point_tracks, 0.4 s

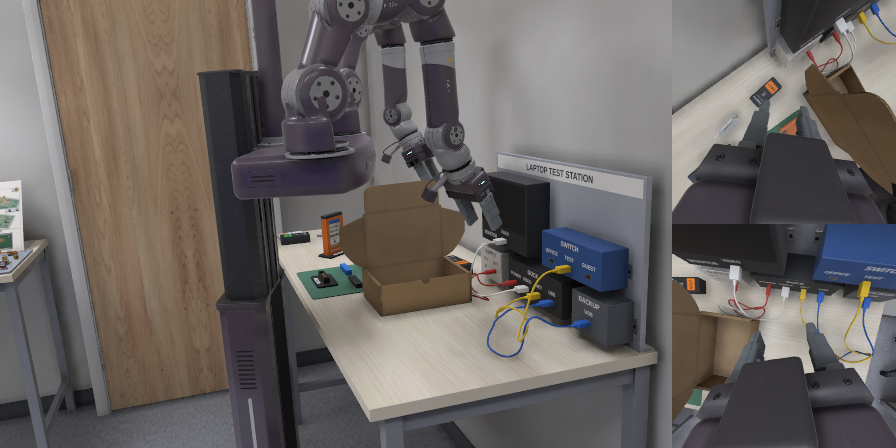R 323 -8 1310, 46 78 43, 53 15 -84, 61. L 273 -107 1646, 46 89 -5, -52 22 -83, 40. Base. Camera 540, -7 -97 -22
0: (462.0, 175.1, 1.258)
1: (468.9, 216.8, 1.344)
2: (496.0, 222.2, 1.276)
10: (413.6, 146.1, 1.652)
11: (429.6, 186.2, 1.621)
12: (437.9, 182.6, 1.671)
base: (0.000, 0.000, 0.000)

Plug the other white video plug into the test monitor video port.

done
